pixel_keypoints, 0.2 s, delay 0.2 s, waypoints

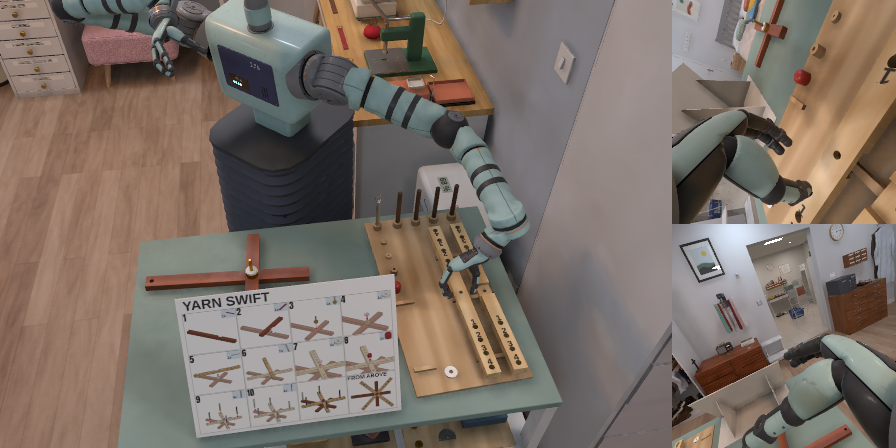R -317 -349 1302, 75 66 -7, -56 57 -60, 81, tips 13 -10 103, 18 89 104, 3 90 105. L 284 153 1400, 6 90 44, 99 -9 6, 43, tips 13 -12 104, 20 -67 105, 5 -67 105. Base. Camera 1185, -1 -70 -72

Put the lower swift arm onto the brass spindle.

R310202501367241501334269500 L642521507653590503630595502t500500500i500500500m500500500 B500500500
